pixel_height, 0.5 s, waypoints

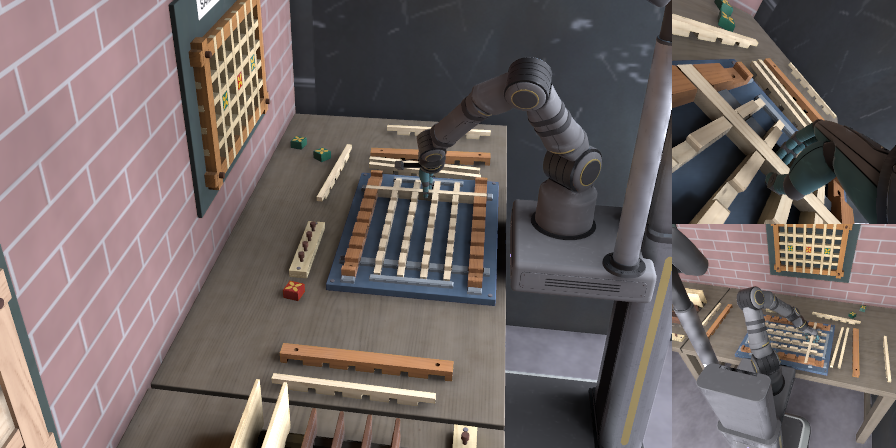R 211 1049 1791, 0 100 0, 16 0 99, 21, tips 13 22 103, 16 55 105, 5 56 104. Base. Camera 1072, -1 54 84, 100 2 0

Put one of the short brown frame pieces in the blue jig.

R427169055500499500516t500492501i501509500m499508501 B500500500
